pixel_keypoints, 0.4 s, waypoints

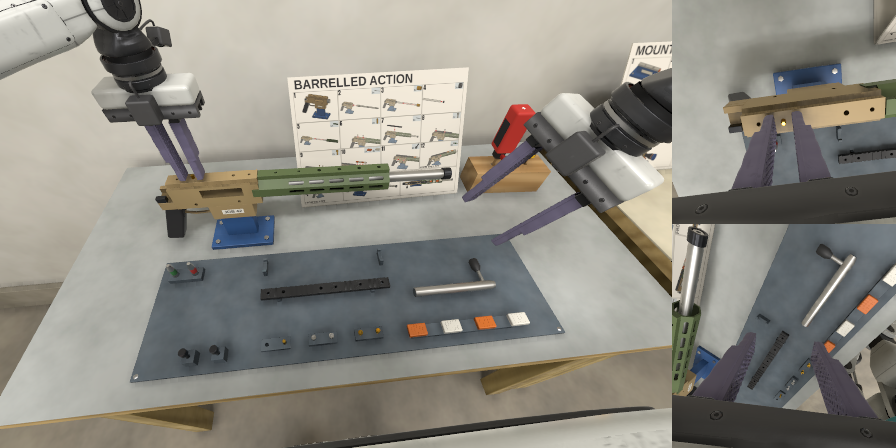R 229 -13 426, -36 49 80, 41 85 -33, 66. L -272 -97 527, 0 63 78, 99 -9 7, 20. Base. Head -6 51. Camera 1345, 0 -63 -78

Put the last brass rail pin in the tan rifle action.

R730407499633451500667523499 L326338436369428453347435443 B500500500
